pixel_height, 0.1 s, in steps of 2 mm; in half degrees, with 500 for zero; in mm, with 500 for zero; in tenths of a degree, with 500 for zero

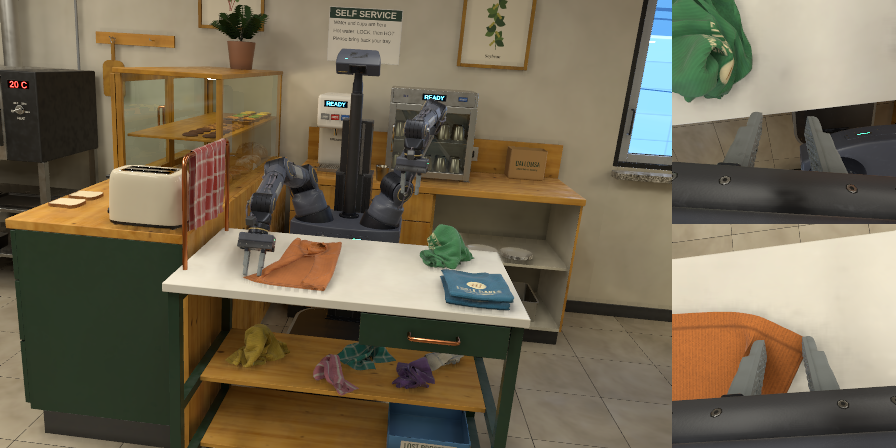R -223 653 1743, -6 87 -48, -99 0 14, 34. L 296 441 2112, 0 100 0, -95 0 32, 40. Base. Camera 1452, 2 27 96, 100 -6 0

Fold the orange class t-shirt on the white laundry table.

R251272398500500500500 B500500500
